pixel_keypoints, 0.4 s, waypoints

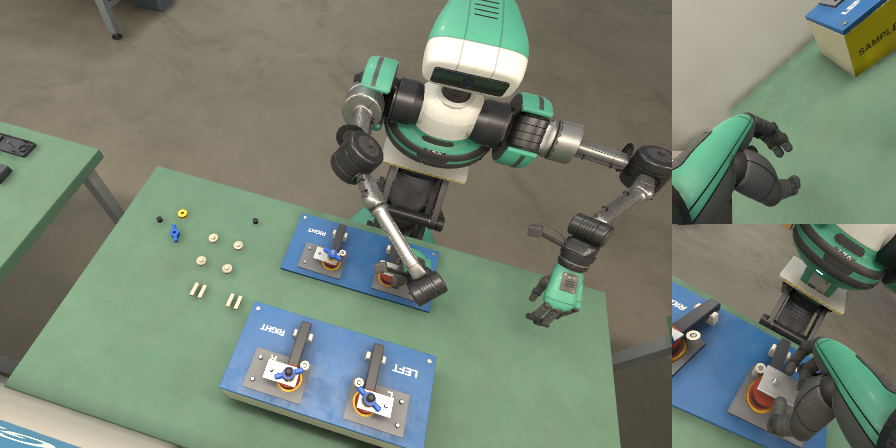R 157 125 1022, -25 43 87, 29 -83 48, 19, tips 17 23 107, 17 69 109, 7 45 63, -10 43 56, -22 42 51. L 464 194 912, -9 53 85, 27 -80 53, 32, tips 15 -23 124, 24 -70 126, 6 -70 126, -10 -40 66, -21 -39 60. Base. Camera 990, 8 -52 -85

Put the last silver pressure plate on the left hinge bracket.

R576547507557577510559565503t501509496i502488494m500500500r500500500l500500500 L725592500695609498695635502t500501500i500501500m500501500r500500500l500500500 B500500500
